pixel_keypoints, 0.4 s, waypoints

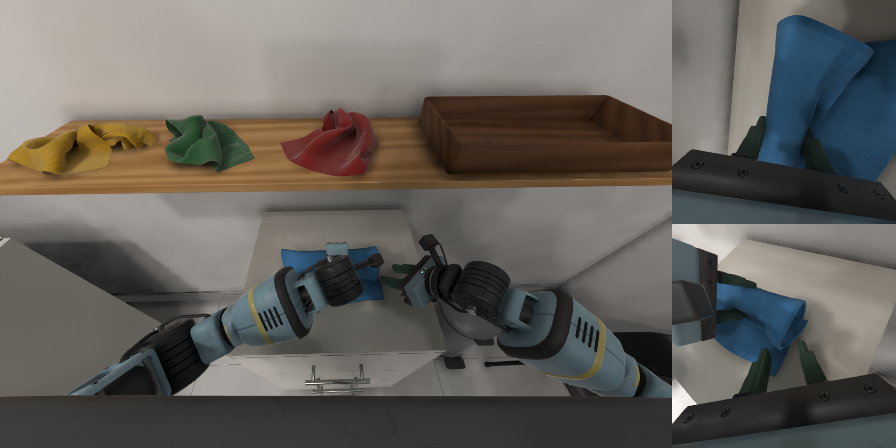R 137 124 556, -50 8 86, 72 -51 46, 37. L 3 98 610, -1 -1 100, 3 100 1, 45. Base. Head 0 49. Camera 1322, 0 -66 -75

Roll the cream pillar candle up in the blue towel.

R597584500 L501582510500566513500537494 B500500500 E500499
